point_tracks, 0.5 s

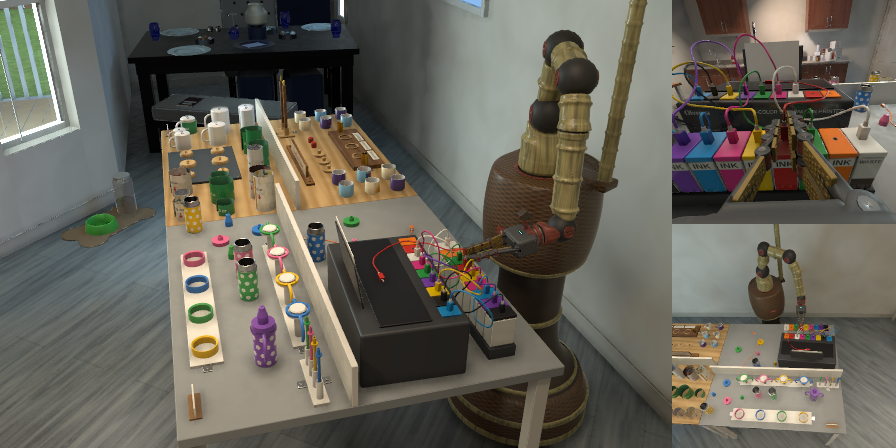R 378 89 1840, -95 28 -13, -25 -45 86, 11. Base. Camera 1102, -1 -88 -47
0: (510.2, 242.6, 1.856)
1: (473.2, 257.6, 1.827)
2: (468.4, 252.1, 1.854)
base: (0.000, 0.000, 0.000)

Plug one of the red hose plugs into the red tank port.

0: (509.5, 247.1, 1.864)
1: (471.8, 261.9, 1.841)
2: (468.7, 258.2, 1.858)
